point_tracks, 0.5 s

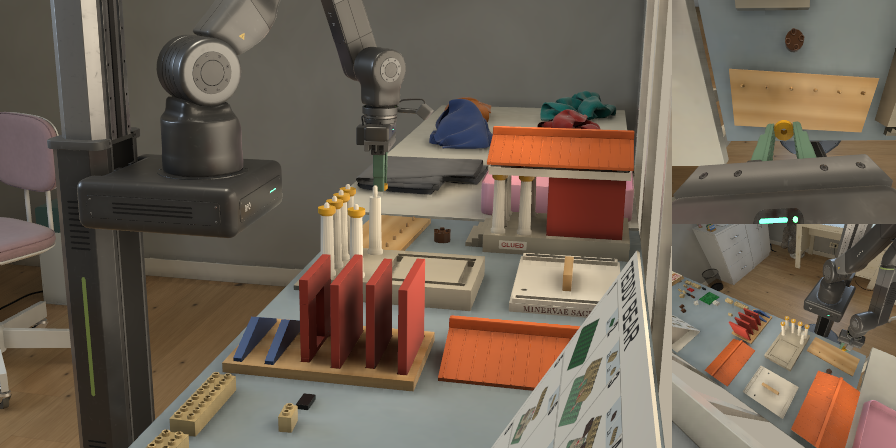R 86 -80 1855, 1 96 27, -19 27 -95, 25. Base. Camera 521, -1 -96 -27
0: (379.4, 121.3, 1.823)
1: (380.8, 179.6, 1.876)
2: (377.5, 184.9, 1.834)
base: (0.000, 0.000, 0.000)

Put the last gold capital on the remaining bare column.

0: (377.3, 102.0, 1.701)
1: (378.2, 166.5, 1.742)
2: (376.5, 168.7, 1.723)
